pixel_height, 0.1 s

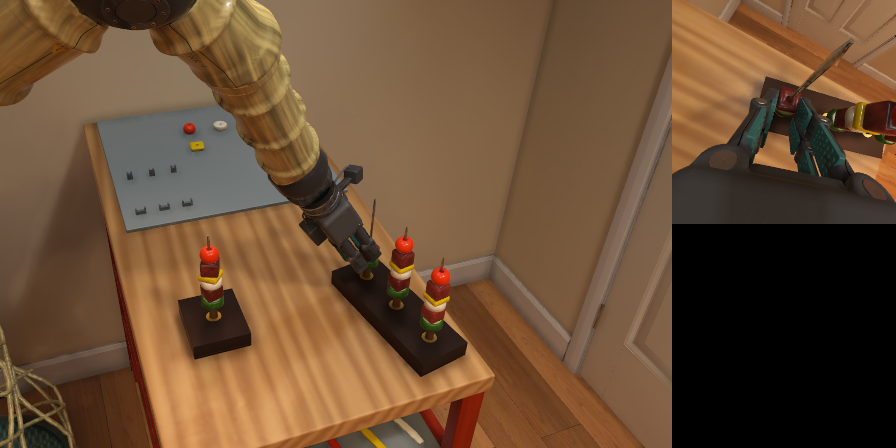R 73 714 907, 44 85 29, 55 0 -84, 26. Base. Camera 803, 3 59 81, 100 -5 0

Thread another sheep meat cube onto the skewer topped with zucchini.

R357251088500500500526 B500500500
